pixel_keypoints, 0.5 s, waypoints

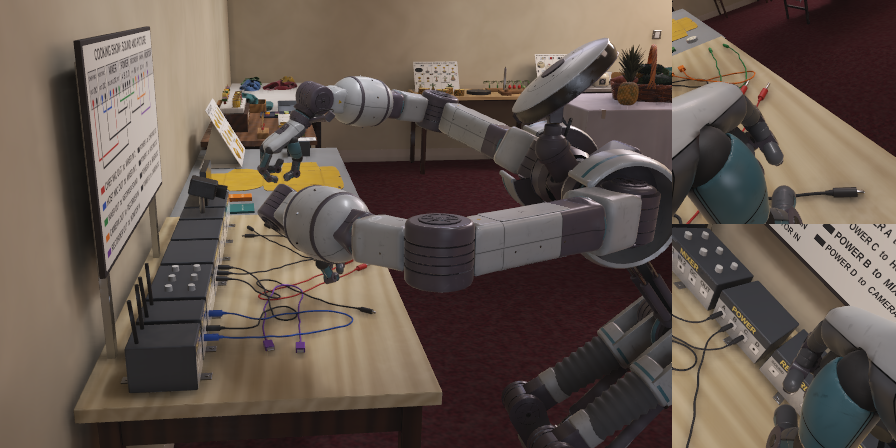R -153 -117 1940, 0 95 31, -89 14 -43, 5, tips 24 40 133, 27 77 135, 9 54 92. L 4 126 1652, 33 91 25, -21 33 -92, 13, tips 24 -35 133, 26 -82 135, 9 -55 93. Base. Camera 702, 0 -95 -30

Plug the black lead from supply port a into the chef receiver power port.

R443372500449435501439436499t500500500i500500500m500501499 L495517521506592513513585510t500500500i500501500m500500500 B500500500
